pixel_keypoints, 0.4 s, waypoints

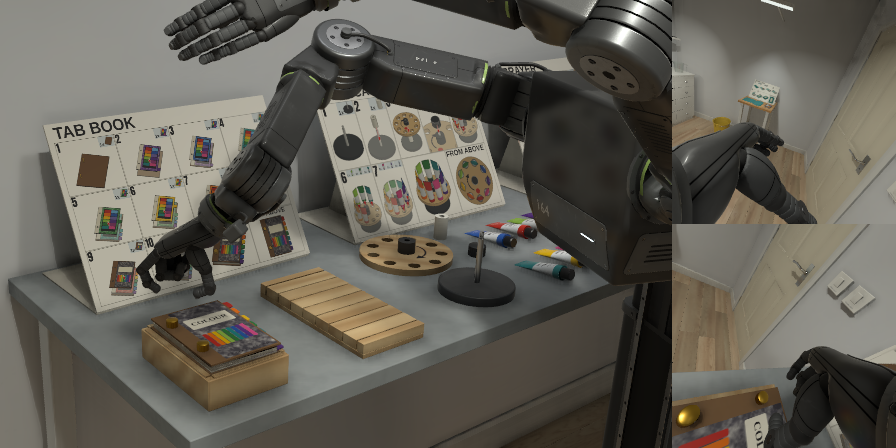R -215 97 1261, -9 93 35, -99 -13 9, 28, tips 11 11 92, 13 67 92, 5 36 59, -8 33 52, -18 33 47. L -141 -206 977, -81 35 47, 38 -31 87, 81, tips 13 10 103, 18 -89 104, 3 -90 105, -11 -90 102, -24 -88 86. Base. Camera 643, 4 -94 -35

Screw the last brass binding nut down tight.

R397422512389549513352530507t500497501i499503500m500501504r500500503l501499502 L455132500388197500340214500
